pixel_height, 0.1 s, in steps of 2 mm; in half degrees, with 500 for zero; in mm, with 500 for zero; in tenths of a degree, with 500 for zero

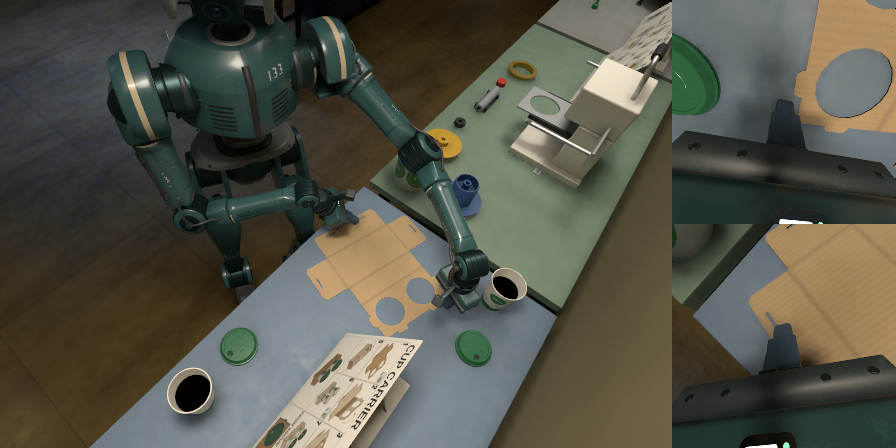R 116 971 655, 67 73 13, 18 0 -98, 0. L 359 976 402, 4 100 -3, -44 5 89, 0. Base. Camera 1769, 5 83 55, 100 -6 0

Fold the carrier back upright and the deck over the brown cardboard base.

R353220397500500500500 L446303394500500500501 B500500500
